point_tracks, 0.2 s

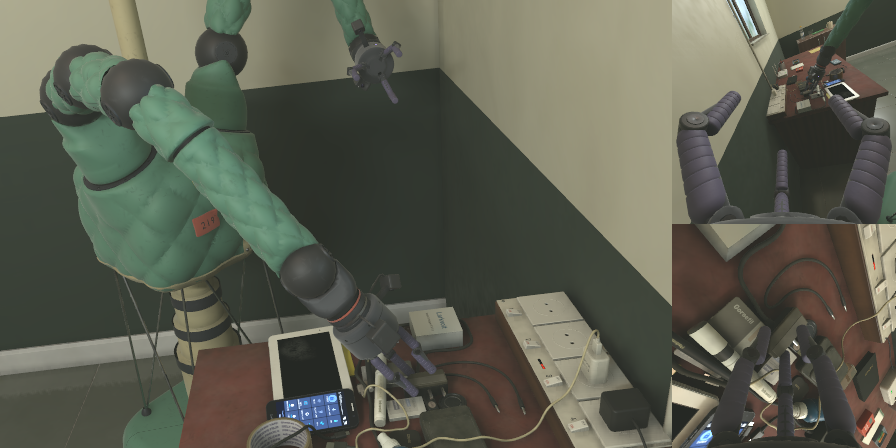R 120 228 968, 65 67 35, 76 -59 -27, 36. L 102 -308 1353, 13 49 -86, -99 3 -13, 102. Camera 1427, -10 -89 -44
0: (363.8, 324.6, 0.926)
1: (399.8, 383.4, 0.975)
2: (429.0, 364.1, 0.960)
10: (373.1, 61.6, 1.457)
11: (354.6, 77.3, 1.346)
12: (411.2, 77.2, 1.361)

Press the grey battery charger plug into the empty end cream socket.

0: (363.7, 323.0, 0.925)
1: (408.9, 375.9, 0.969)
2: (419.7, 368.8, 0.964)
10: (373.3, 62.3, 1.455)
11: (354.6, 78.1, 1.344)
12: (411.3, 77.8, 1.359)
